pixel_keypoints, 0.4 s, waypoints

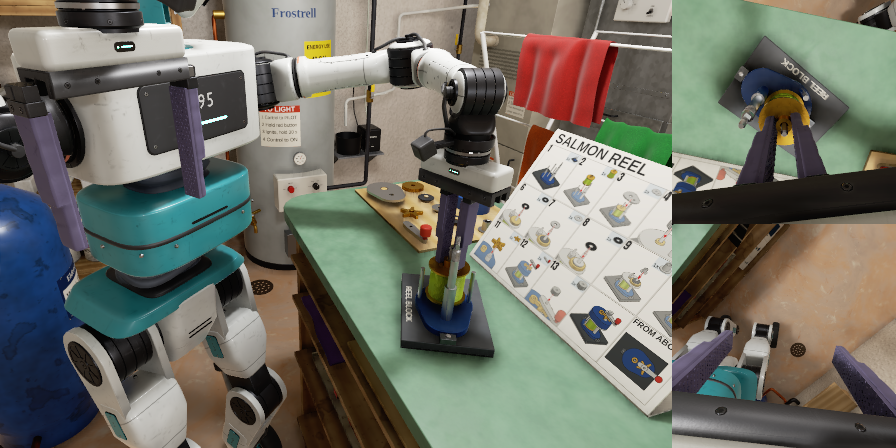R -196 -17 437, -1 89 45, -53 38 -76, 128. L 184 54 699, -2 89 46, -63 -36 69, 19. Base. Camera 476, 1 -89 -45

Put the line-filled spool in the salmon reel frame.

R280289500 L622458510605554503618565514 B500500500
